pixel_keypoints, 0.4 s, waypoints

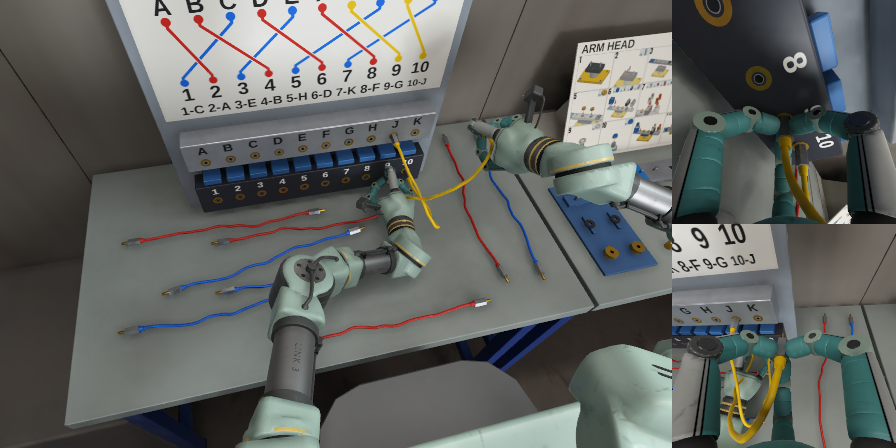R 276 -174 817, -34 -41 85, 81 33 48, 9, tips 0 -15 131, 11 4 131, -11 4 131. L 124 -118 1032, -11 -78 62, -8 -61 -79, 9, tips 0 14 131, 12 -6 131, -9 -6 129. Base. Camera 1698, 3 -57 -82

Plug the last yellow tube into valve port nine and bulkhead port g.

R687387499639360502646367496t500511493i489491490m512490489 L559483500551418497551433502t500504500i503498500m497499501 B500500500
